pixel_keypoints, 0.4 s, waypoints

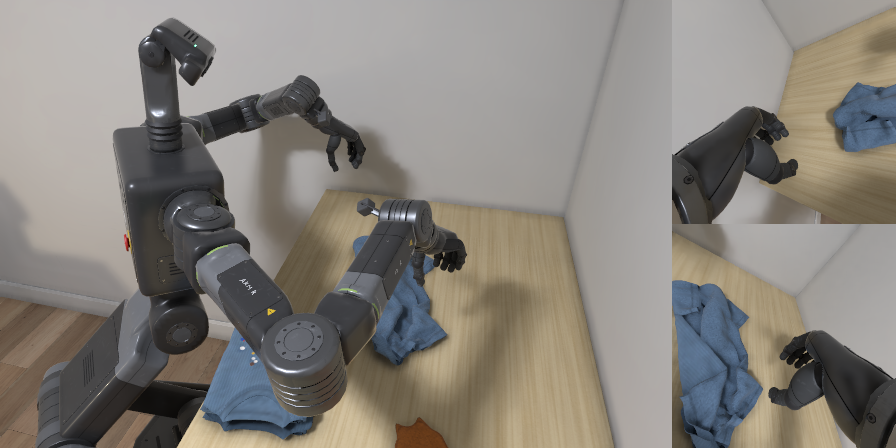R 187 93 1002, 8 80 60, 67 -49 56, 47, tips 15 16 124, 21 78 125, 4 78 125, -13 79 122, -28 80 110. L 23 -154 1323, 1 84 54, -93 21 -31, 41, tips 16 -22 124, 21 -76 125, 4 -79 125, -12 -77 122, -27 -79 109. Base. Camera 791, -1 -84 -54

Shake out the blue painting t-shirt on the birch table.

R609464543596548539613527536t500500500i500500500m500500501l499499500 L517372492508440490524432495t499503501i500501500m500503500r500501500l500501500 B500500500
